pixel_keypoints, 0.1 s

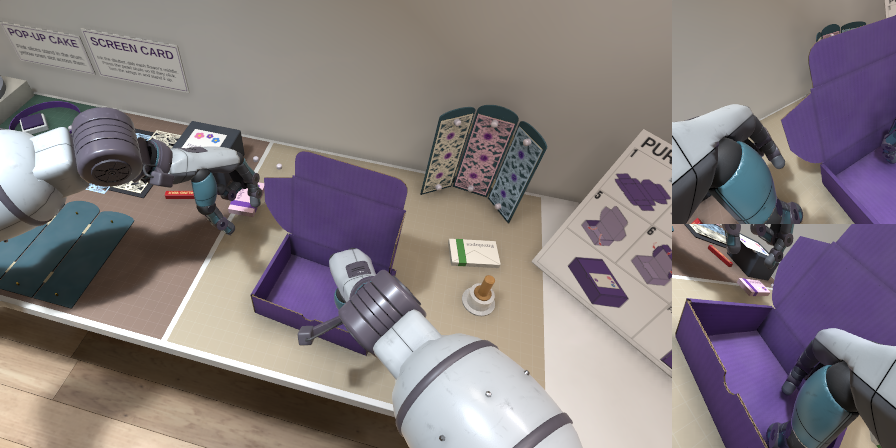R 24 136 819, 3 54 84, -16 -83 53, 24, tips 21 27 153, 22 89 155, 9 54 93. L -170 -22 824, 29 71 65, -56 67 -49, 31, tips 21 -23 153, 21 -94 155, 9 -54 92. Base. Camera 745, 3 -63 -77

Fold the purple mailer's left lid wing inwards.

R512576514514637512510599514t504499501i500500500m500500500 L387411523414501518428475515t500500500i500500500m500500500 B500500500
